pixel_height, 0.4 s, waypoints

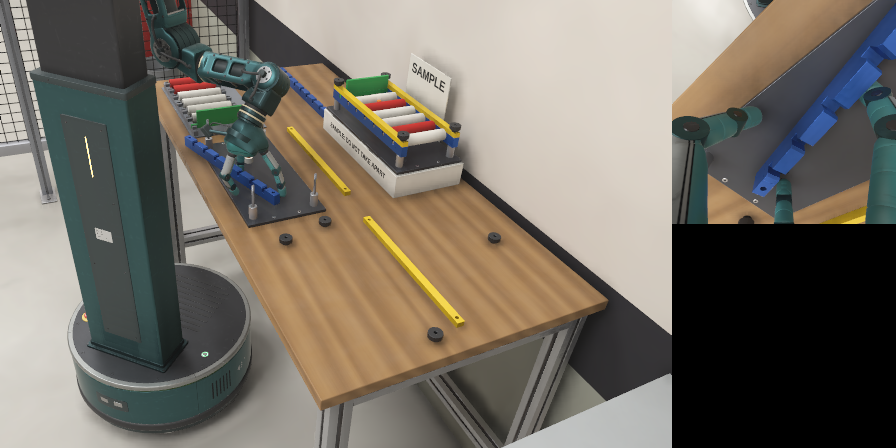R -153 733 1186, -1 100 0, 67 1 74, 115, tips 0 -33 151, 70 41 154, -72 42 153. Base. Camera 756, 4 57 82, 100 -7 0

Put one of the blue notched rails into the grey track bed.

R249179030500500500502t500499501i502501499m500500500 B500500500
